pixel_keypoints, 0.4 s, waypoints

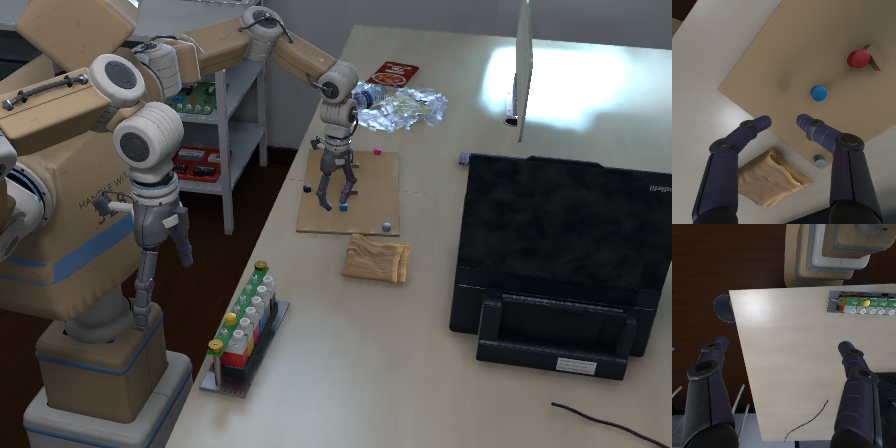R -236 88 1154, -2 84 55, 25 -53 81, 126, tips 0 -74 146, 0 74 147. L -1 -53 1974, -3 84 54, 73 -35 59, 29, tips 0 23 146, 0 -22 147. Base. Camera 1094, 2 -84 -55

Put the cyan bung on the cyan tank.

R322484500t500500500i500500500 L508392525512452525501462525t500500500i500499500 B500499500
